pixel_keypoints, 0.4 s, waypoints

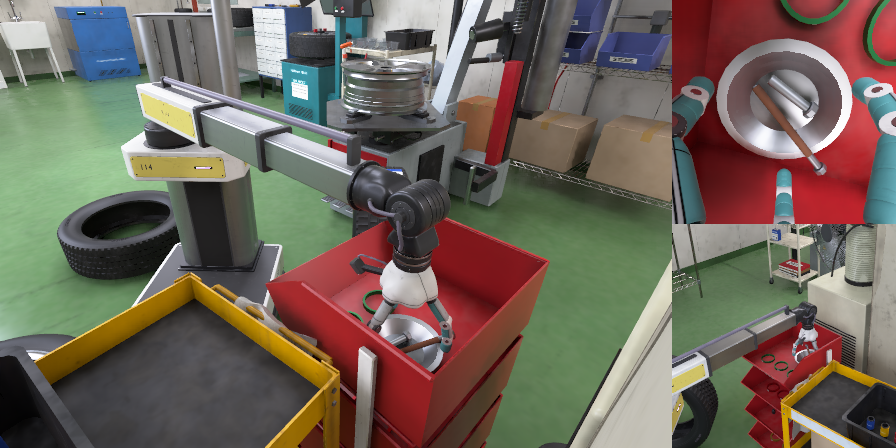R 118 189 682, 0 86 50, 82 -29 50, 134, tips 0 -76 147, 65 37 147, -65 37 147. Camera 581, 0 -86 -51

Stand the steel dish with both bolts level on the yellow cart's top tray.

R572577500529686502598632499t500494500i506504500m494504500
